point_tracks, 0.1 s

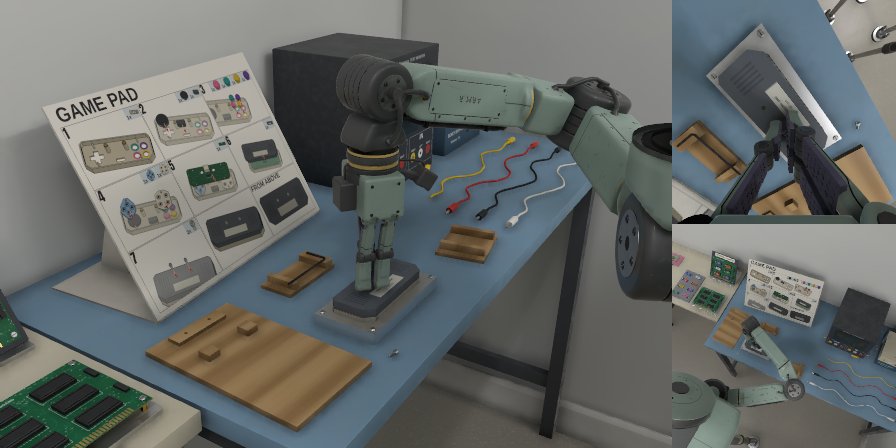R 44 65 921, 0 91 41, 33 38 -86, 5. Base. Camera 487, 0 -91 -41
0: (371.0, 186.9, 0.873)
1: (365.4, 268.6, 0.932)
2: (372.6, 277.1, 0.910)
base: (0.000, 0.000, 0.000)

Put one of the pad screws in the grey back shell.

0: (371.2, 187.6, 0.870)
1: (368.6, 270.1, 0.928)
2: (369.4, 277.3, 0.910)
